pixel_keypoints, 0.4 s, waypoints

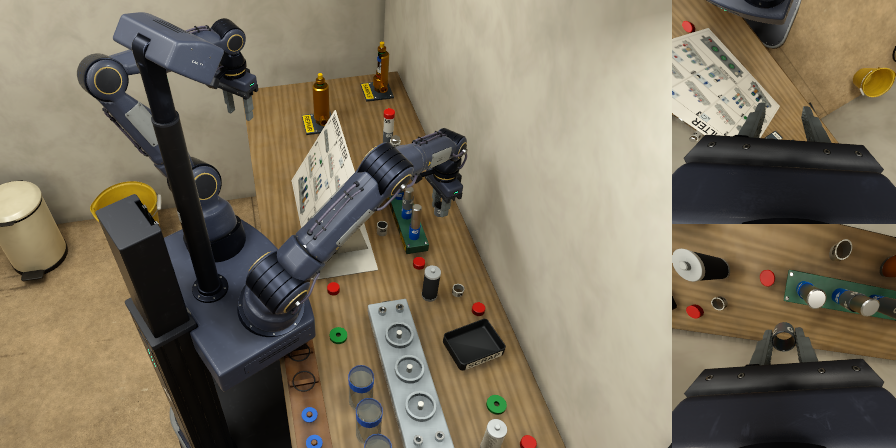R 287 -45 1738, 2 68 73, -43 -65 63, 31. L -256 -300 1690, 2 68 73, -84 -39 39, 52. Base. Camera 1416, -2 -68 -73

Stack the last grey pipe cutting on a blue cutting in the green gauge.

R590403501590459503583445499 L398274500 B500500500
